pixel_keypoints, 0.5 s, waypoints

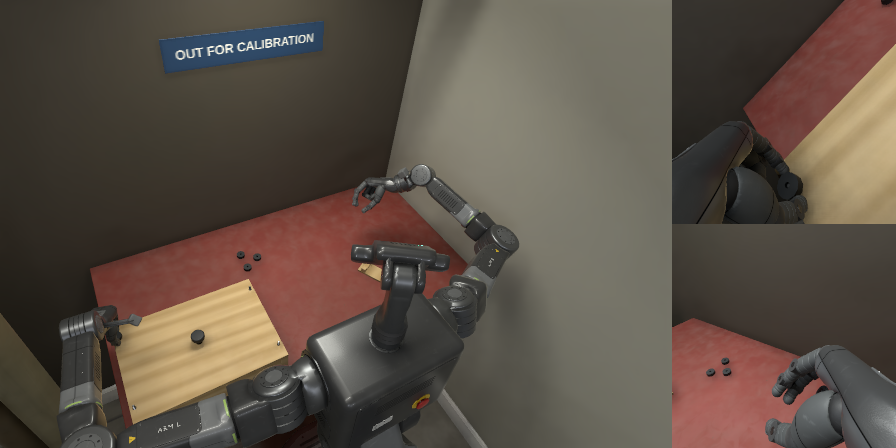R 81 -60 1417, -57 79 21, -68 -60 41, 22, tips 15 28 125, 24 66 125, 6 66 126, -10 41 66, -21 39 60. L -588 297 1154, -9 71 69, 29 68 -67, 16, tips 20 -25 124, 15 -67 125, 6 -45 62, -10 -43 56, -22 -41 51. Base. Camera 2026, 9 -71 -69

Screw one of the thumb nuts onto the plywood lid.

R545427500527476501520467498t500500499i500500500m500500499r500500499l501500499 L268625500280671502281657498t495496500i501502500m500502512r500503511l501502509 B500500500
